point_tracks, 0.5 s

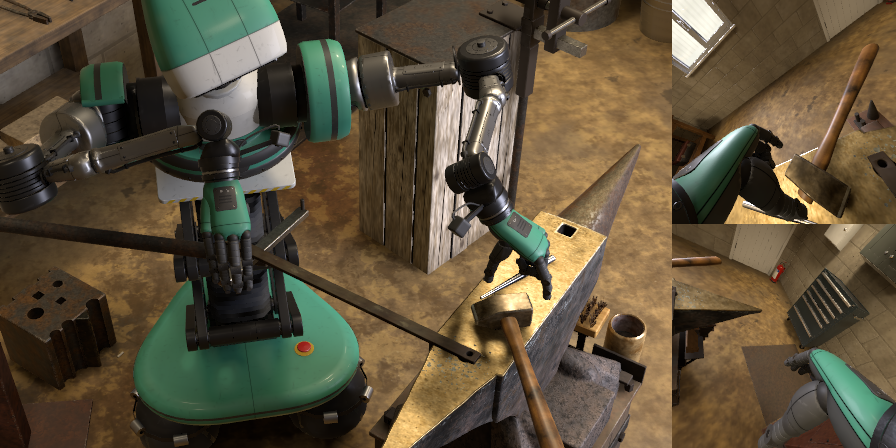R -154 58 1635, 2 76 65, 17 64 -75, 96, tips 15 -12 123, 21 106 124, 4 106 125, -13 107 122, -28 104 102. L 306 102 1689, 2 75 66, -91 -26 33, 60, tips 15 5 125, 15 -96 126, 6 -44 74, -10 -41 66, -22 -39 60. Camera 2058, -2 -76 -65
0: (233.4, 201.5, 1.557)
1: (236.5, 235.7, 1.679)
2: (243.5, 283.1, 1.592)
3: (0.015, -0.012, 0.123)
4: (0.021, 0.106, 0.124)
5: (0.004, 0.106, 0.125)
6: (-0.013, 0.107, 0.122)
7: (-0.028, 0.104, 0.102)
10: (525.1, 230.4, 1.610)
11: (494.8, 277.3, 1.702)
12: (540.8, 290.7, 1.676)
13: (0.015, 0.005, 0.125)
14: (0.015, -0.096, 0.126)
15: (0.006, -0.044, 0.074)
16: (-0.010, -0.041, 0.066)
17: (-0.022, -0.039, 0.060)

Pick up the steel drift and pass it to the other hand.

0: (233.7, 200.9, 1.558)
1: (236.7, 235.2, 1.679)
2: (243.7, 282.5, 1.592)
10: (547.1, 206.1, 1.690)
11: (527.4, 252.1, 1.781)
12: (550.0, 264.7, 1.756)
13: (0.016, -0.017, 0.106)
14: (0.017, -0.074, 0.107)
15: (0.006, -0.044, 0.075)
17: (-0.021, -0.039, 0.060)
